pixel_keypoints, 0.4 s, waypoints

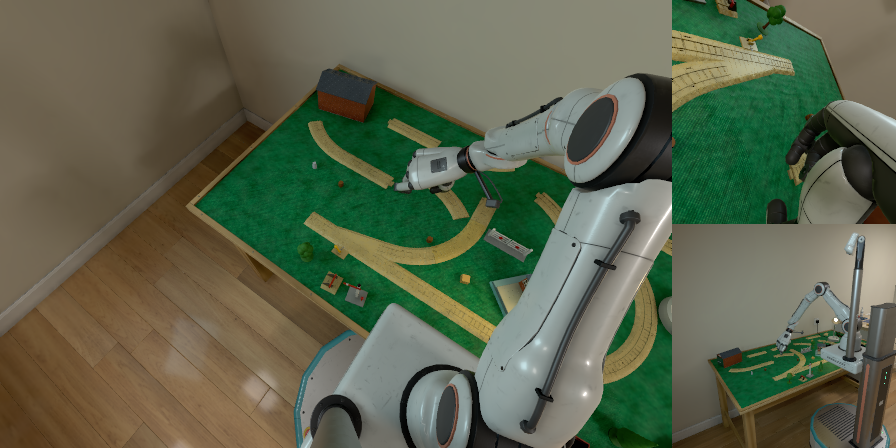R 250 -98 926, 7 17 98, -100 1 7, 30, tips 23 31 157, 23 103 159, 9 62 105, -14 57 94, -30 56 85. Base. Head 35 63. Camera 1597, 0 -45 -89

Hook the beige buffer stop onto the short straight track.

R557444474556449483537458475t500499500i500500500m500500500r500500499l500500500 B500500500
